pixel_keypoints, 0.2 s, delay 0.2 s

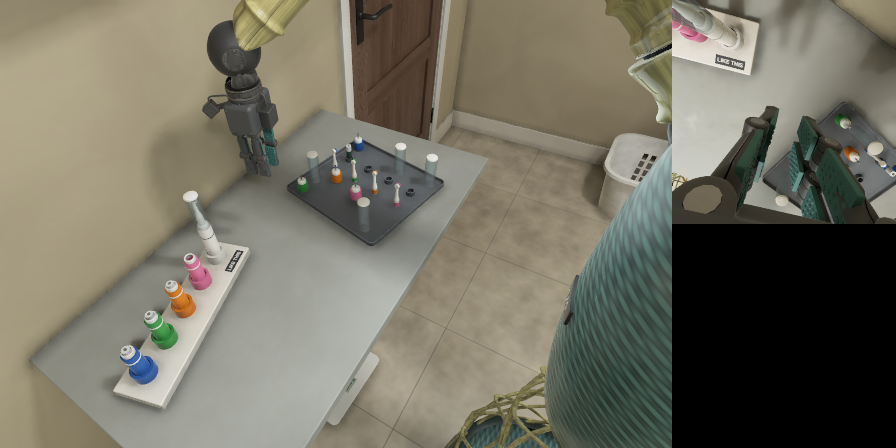R -151 -127 857, 7 69 72, 33 -70 64, 24. Base. Camera 724, -7 -69 -72

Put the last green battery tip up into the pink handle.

R450310591455393584462375581 B500500500
